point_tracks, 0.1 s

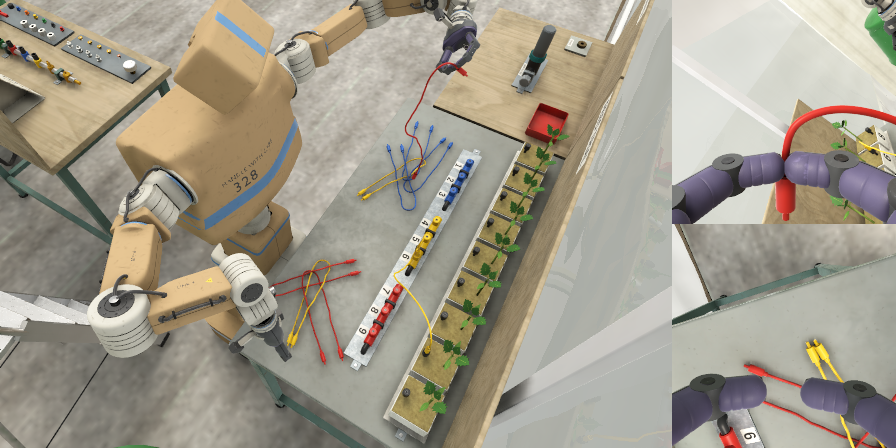R -141 278 1052, 5 56 83, -63 -63 46, 18, tips 0 -18 130, 0 17 130. L 281 -363 1052, -19 84 -50, -62 29 73, 0, tips 0 8 130, 0 -7 131. Base. Camera 2083, 0 -52 -85
0: (264.8, 323.6, 0.953)
1: (278.9, 349.1, 1.044)
2: (269.7, 336.8, 1.061)
3: (0.000, -0.018, 0.130)
4: (0.000, 0.017, 0.130)
10: (458.7, 34.0, 1.113)
11: (452.3, 69.2, 1.060)
12: (459.4, 64.5, 1.045)
13: (0.000, 0.008, 0.130)
14: (0.000, -0.007, 0.131)
base: (0.000, 0.000, 0.000)

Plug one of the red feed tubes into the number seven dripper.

0: (264.6, 323.8, 0.953)
1: (278.8, 349.1, 1.044)
2: (269.6, 336.8, 1.061)
4: (0.000, 0.017, 0.131)
10: (464.6, 11.4, 1.063)
11: (458.4, 46.7, 1.009)
12: (465.9, 41.4, 0.994)
13: (0.000, -0.008, 0.117)
14: (0.000, 0.020, 0.109)
